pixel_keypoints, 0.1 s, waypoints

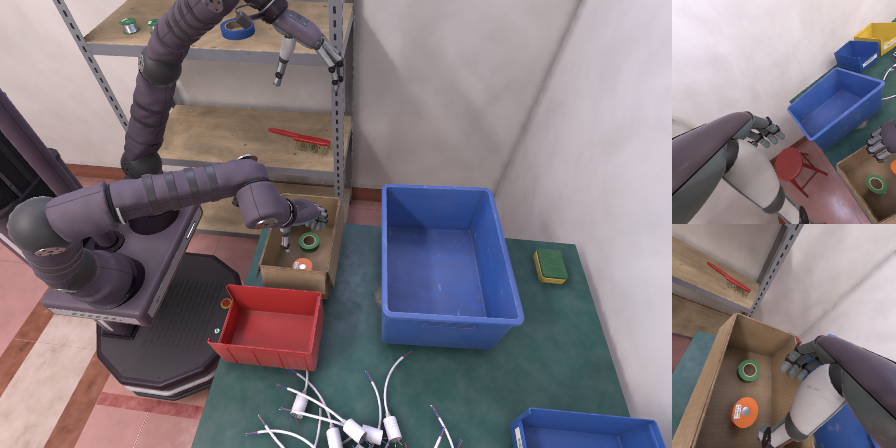R -93 30 956, 2 63 78, 54 -66 52, 78, tips 15 -4 139, 21 88 141, 4 89 141, -12 89 136, -27 92 121. L -69 -319 860, 2 63 78, -99 -9 10, 114, tips 15 24 137, 21 -109 141, 4 -109 140, -13 -110 136, -28 -111 118. Camera 933, -2 -63 -78

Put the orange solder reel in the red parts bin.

R458477518451544514474503518t500499500i500500500m500500500r500500500 L464208500441287500498292500
